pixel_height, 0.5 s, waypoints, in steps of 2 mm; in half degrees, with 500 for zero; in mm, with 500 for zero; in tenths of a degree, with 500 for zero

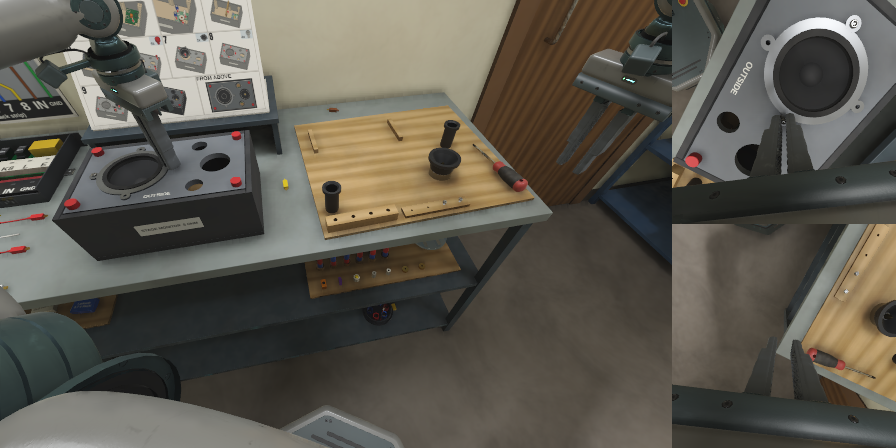R 431 343 436, 0 100 0, -52 0 85, 20. L -332 375 480, 0 100 0, -81 0 59, 7. Base. Camera 1322, 0 77 64, 100 0 0

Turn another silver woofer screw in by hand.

R573160489 L168160473500501500512 B500500500
